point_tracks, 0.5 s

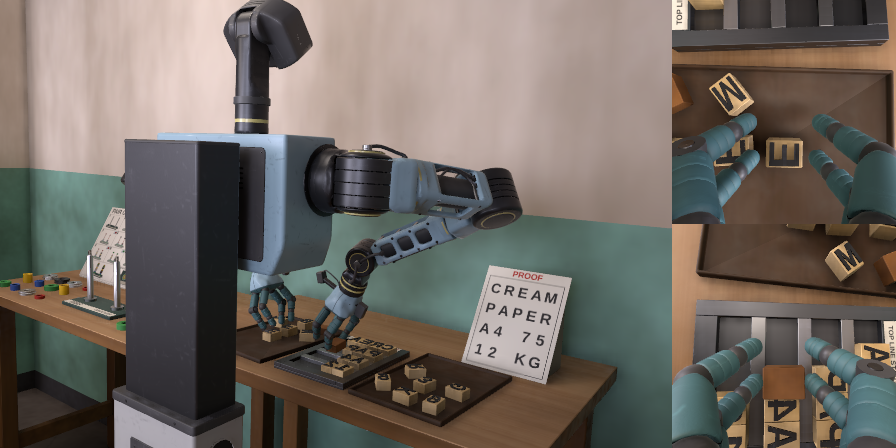R -13 254 1359, -33 83 44, 59 -18 78, 35, tips 19 -26 131, 19 26 131, -19 26 131, -19 -27 131. L -148 242 1498, 29 95 -14, -64 8 -77, 47, tips 19 32 131, 19 -31 131, -19 -31 131, -19 31 131. Base. Camera 484, 4 -99 -12
0: (347.5, 293.3, 1.305)
1: (322.0, 338.4, 1.337)
2: (336.6, 330.4, 1.380)
3: (0.019, -0.026, 0.131)
4: (0.019, 0.026, 0.131)
5: (-0.019, 0.026, 0.131)
6: (-0.019, -0.027, 0.131)
10: (263.1, 273.5, 1.516)
11: (266.4, 322.0, 1.473)
12: (285.2, 316.7, 1.524)
13: (0.019, 0.032, 0.131)
14: (0.019, -0.031, 0.131)
15: (-0.019, -0.031, 0.131)
16: (-0.019, 0.031, 0.131)
base: (0.000, 0.000, 0.000)

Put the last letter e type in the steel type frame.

0: (347.2, 293.8, 1.305)
1: (321.4, 338.5, 1.337)
2: (336.3, 330.5, 1.381)
5: (-0.019, 0.023, 0.130)
6: (-0.019, -0.023, 0.130)
10: (262.5, 273.7, 1.516)
11: (265.3, 322.3, 1.473)
12: (284.4, 317.1, 1.525)
14: (0.019, -0.032, 0.131)
